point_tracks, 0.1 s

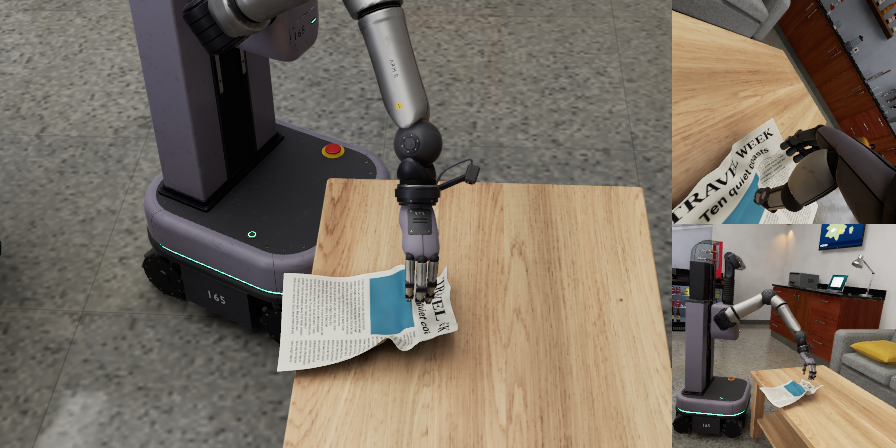R 129 81 1647, -2 76 65, 1 65 -76, 58, tips 13 6 104, 17 76 105, 3 77 105, -11 76 102. Camera 1699, -5 -74 -67
0: (428.3, 216.2, 1.569)
1: (420.7, 260.4, 1.676)
2: (424.6, 296.9, 1.618)
3: (0.013, 0.006, 0.104)
4: (0.017, 0.076, 0.105)
5: (0.003, 0.077, 0.105)
6: (-0.011, 0.076, 0.102)

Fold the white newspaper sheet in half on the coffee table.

0: (417.7, 231.4, 1.561)
1: (411.2, 278.0, 1.664)
2: (413.7, 308.3, 1.616)
3: (0.013, 0.012, 0.104)
4: (0.017, 0.066, 0.105)
5: (0.003, 0.066, 0.105)
6: (-0.011, 0.070, 0.102)
